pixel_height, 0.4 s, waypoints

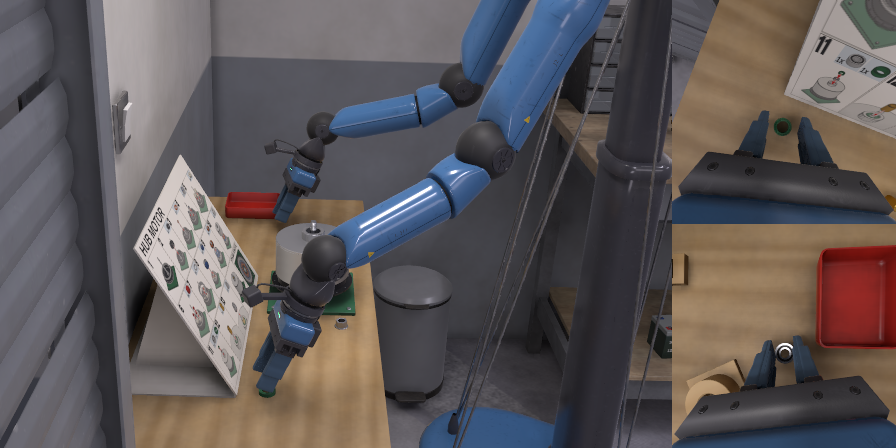R -100 800 1850, -41 91 -9, -20 0 98, 27. L -88 800 1190, -41 91 -8, -19 0 98, 42. Base. Camera 838, 1 41 91, 100 -3 0

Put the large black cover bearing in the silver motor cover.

R296200118502468497474 L265373038 B500500500
